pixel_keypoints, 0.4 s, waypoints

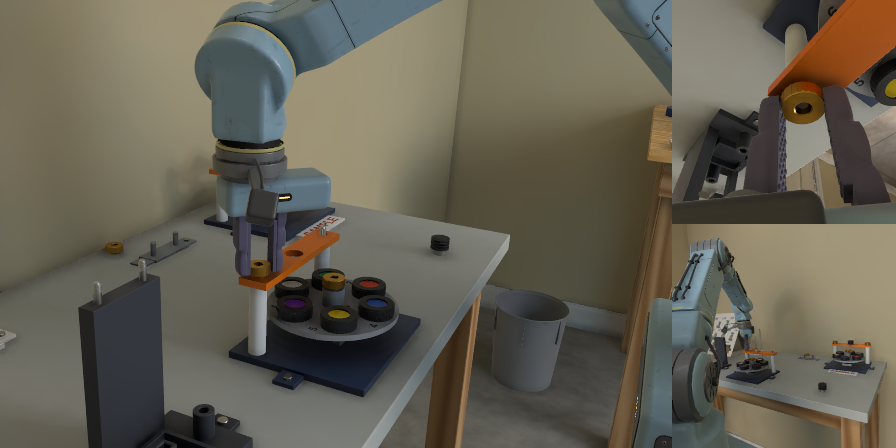R -86 36 677, -5 94 33, 90 -10 42, 21. Base. Camera 367, 5 -95 -32

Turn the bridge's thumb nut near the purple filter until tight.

R416370514399541537428553489 B500500500
